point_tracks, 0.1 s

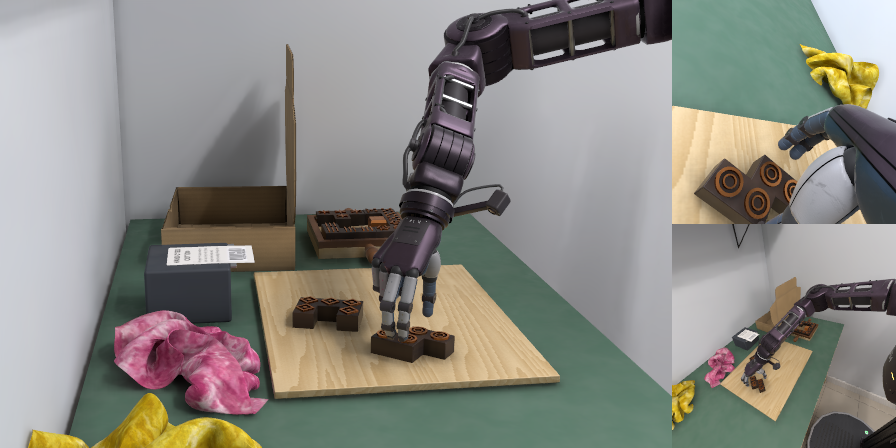R 90 111 1051, -1 96 27, -51 23 -83, 67, tips 12 -1 104, 19 79 106, 5 79 105, -8 33 56, -18 33 50. Base. Camera 1224, 1 -96 -27
0: (415.2, 219.0, 1.019)
1: (428.1, 306.8, 1.087)
2: (395.1, 330.1, 1.015)
3: (0.012, -0.001, 0.104)
4: (0.019, 0.079, 0.106)
5: (0.005, 0.079, 0.105)
6: (-0.008, 0.033, 0.056)
7: (-0.018, 0.033, 0.050)
base: (0.000, 0.000, 0.000)

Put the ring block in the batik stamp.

0: (415.1, 229.8, 1.023)
1: (427.9, 316.6, 1.091)
2: (395.0, 340.6, 1.019)
6: (-0.008, 0.034, 0.055)
7: (-0.017, 0.033, 0.050)
